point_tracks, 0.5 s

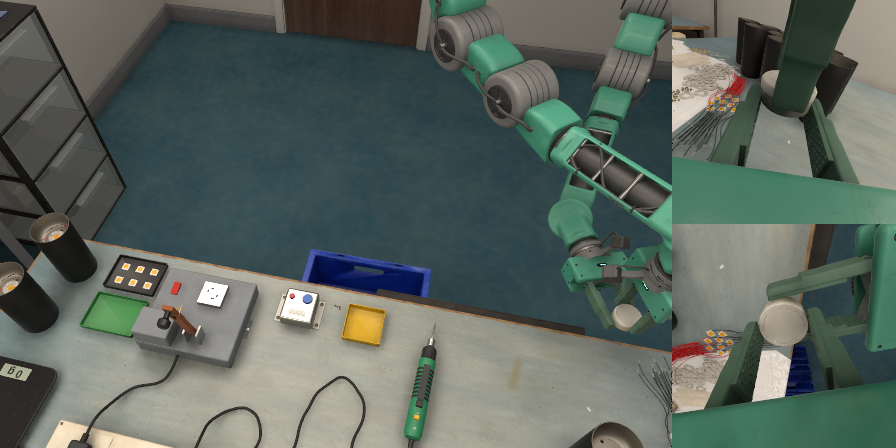R 516 163 905, 1 60 80, -13 -79 60, 46. L 515 181 916, 13 79 -60, -99 11 -7, 41. Base. Camera 1751, -1 -61 -79
0: (661.0, 280.3, 0.809)
1: (636.4, 332.5, 0.885)
2: (618.7, 298.9, 0.925)
10: (594.3, 267.7, 0.988)
11: (607.0, 326.3, 0.914)
12: (639.8, 322.1, 0.918)
base: (0.000, 0.000, 0.000)

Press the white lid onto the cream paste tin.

0: (665.3, 285.9, 0.803)
1: (635.9, 331.8, 0.887)
2: (621.6, 302.0, 0.918)
10: (595.0, 268.2, 0.986)
11: (610.3, 326.7, 0.912)
12: (638.4, 323.0, 0.915)
